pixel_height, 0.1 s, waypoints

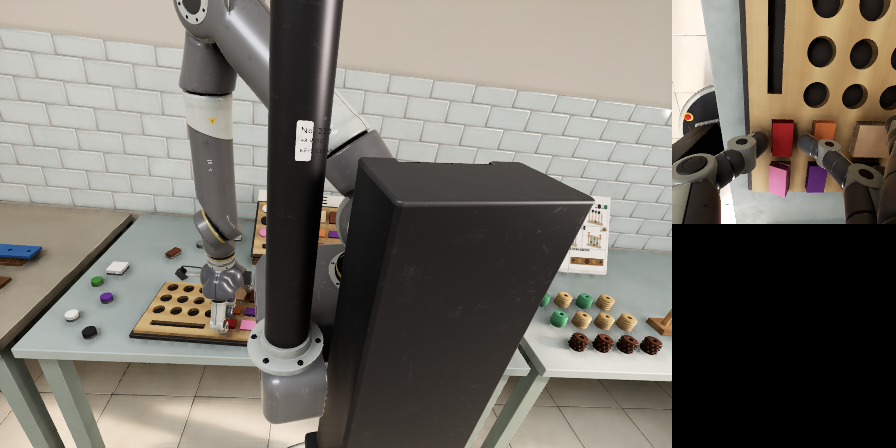R -203 643 634, 0 100 5, 0 -5 100, 32, tips 0 -30 175, 30 111 168, 0 25 179, -30 111 168. Base. Camera 689, 5 48 88, 99 -11 0

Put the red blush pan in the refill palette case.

R227312059501501500503t500496501i500500500m500499500r500500500 B500500500
